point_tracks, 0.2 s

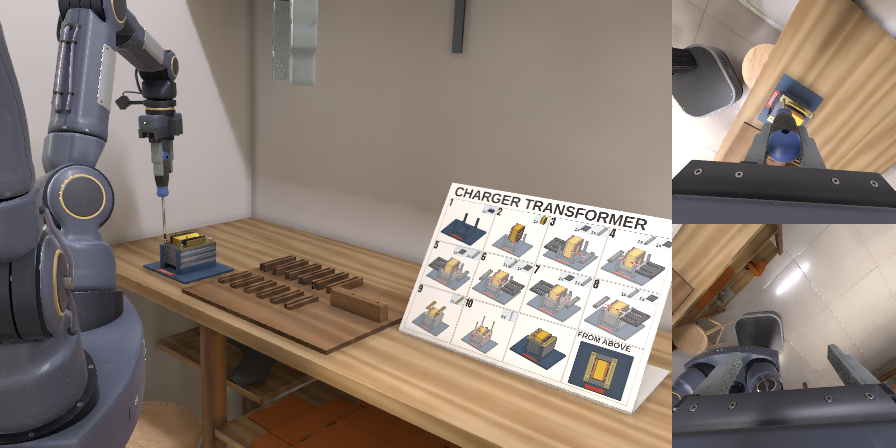R -40 -141 598, -3 97 25, 20 25 -95, 110. L -386 -123 1471, -2 97 25, 26 -23 94, 31. Base. Camera 493, 3 -97 -25
0: (293.0, -74.7, 0.568)
1: (281.7, 66.6, 0.659)
2: (301.9, 70.1, 0.536)
10: (159.5, 113.4, 1.441)
11: (168.0, 166.0, 1.495)
12: (156.3, 169.5, 1.447)
base: (0.000, 0.000, 0.000)

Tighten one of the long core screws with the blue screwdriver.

0: (293.0, -74.7, 0.569)
1: (281.8, 66.5, 0.660)
2: (302.0, 70.0, 0.537)
10: (159.4, 114.6, 1.442)
11: (170.2, 168.0, 1.485)
12: (153.4, 169.9, 1.456)
